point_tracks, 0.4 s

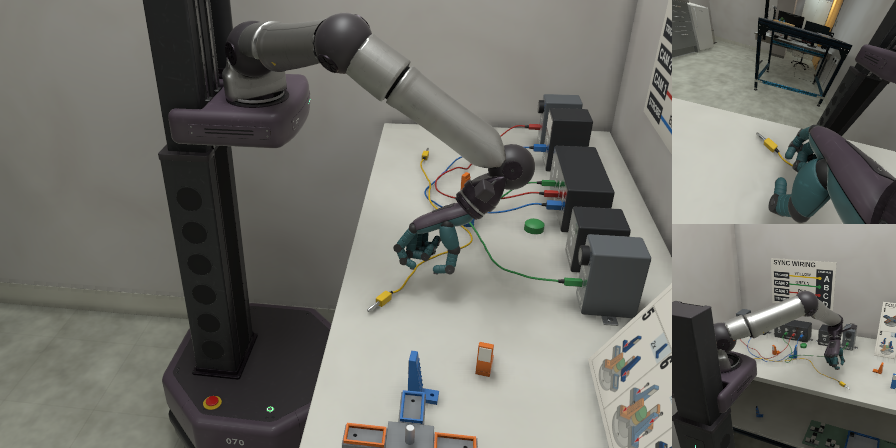R 154 87 1156, -14 98 17, -94 -18 29, 17, tips 17 25 106, 17 69 107, 7 44 74, -10 40 66, -22 39 60. Base. Camera 718, -3 -86 -51
0: (433.9, 205.6, 1.136)
1: (432.8, 274.6, 1.150)
2: (412.6, 270.3, 1.161)
3: (0.017, 0.025, 0.106)
4: (0.017, 0.069, 0.107)
5: (0.007, 0.044, 0.074)
6: (-0.010, 0.040, 0.066)
7: (-0.022, 0.039, 0.060)
base: (0.000, 0.000, 0.000)

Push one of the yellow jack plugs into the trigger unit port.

0: (409.7, 212.6, 1.137)
1: (402.1, 281.0, 1.153)
2: (384.8, 273.9, 1.173)
7: (-0.021, 0.039, 0.060)
